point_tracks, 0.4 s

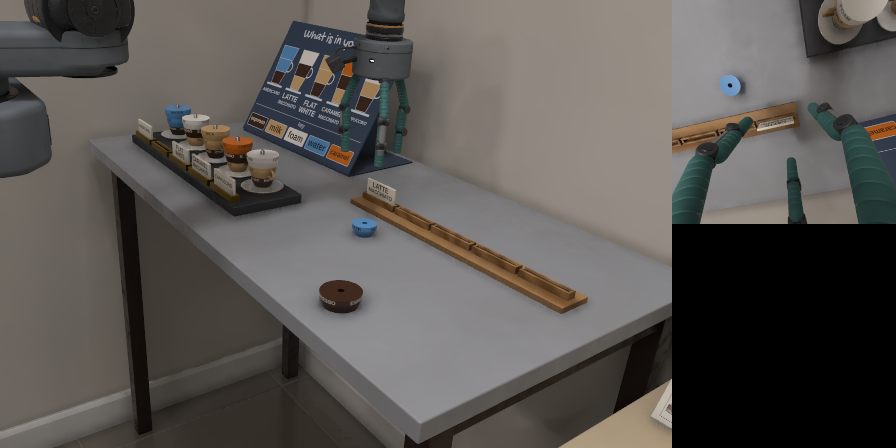R 68 -130 1168, -6 92 40, -91 -22 35, 96. Base. Camera 444, 5 -92 -39
0: (378.7, 84.2, 1.120)
1: (403.2, 156.6, 1.148)
2: (343.2, 145.3, 1.188)
base: (0.000, 0.000, 0.000)

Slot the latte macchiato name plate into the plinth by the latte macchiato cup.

0: (385.2, 100.8, 1.124)
1: (409.9, 172.4, 1.151)
2: (349.9, 160.9, 1.192)
